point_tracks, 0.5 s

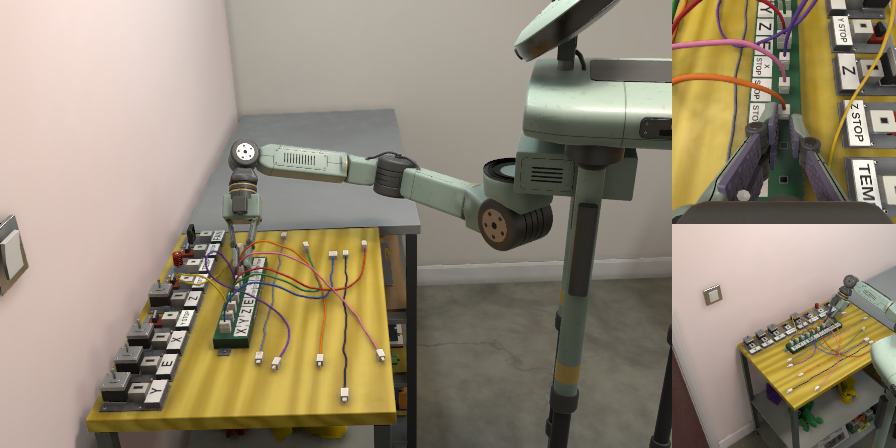R -210 81 1522, 2 96 -27, -100 3 3, 12. Base. Camera 754, -5 -91 -42
0: (241.7, 207.8, 1.554)
1: (247.9, 259.1, 1.521)
2: (233.7, 259.5, 1.522)
base: (0.000, 0.000, 0.000)

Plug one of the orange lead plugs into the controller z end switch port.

0: (240.7, 212.7, 1.545)
1: (245.9, 265.3, 1.526)
2: (237.0, 265.6, 1.526)
